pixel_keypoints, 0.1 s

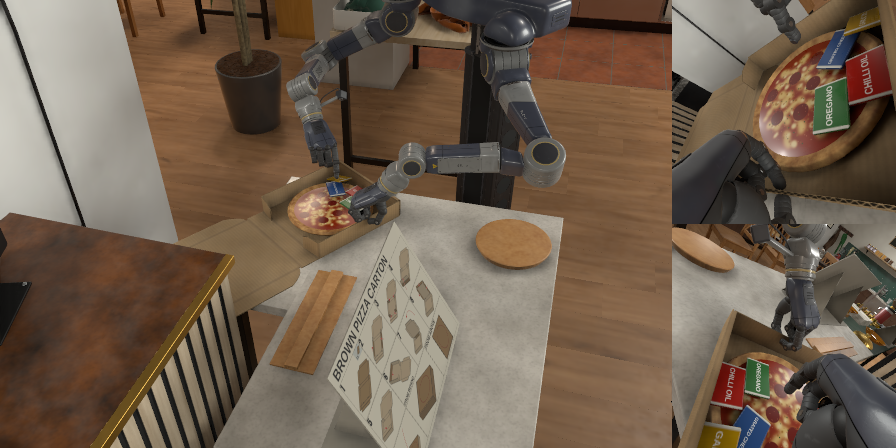R -14 -155 1871, 15 86 48, 31 42 -85, 49, tips 15 3 124, 15 91 125, 6 44 75, -10 41 66, -21 40 59. L 82 4 1753, 2 86 51, 96 14 -26, 0, tips 16 -40 106, 18 -59 107, 6 -45 63, -10 -43 56, -22 -42 50. Base. Camera 1121, -5 -78 -62

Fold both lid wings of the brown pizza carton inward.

R493360496497413497508425493t500500500i500500500m500500500r500500500l500500499 L530441501536502500525501501t504491495i502510494m500500500r500500500l500500500 B500500500
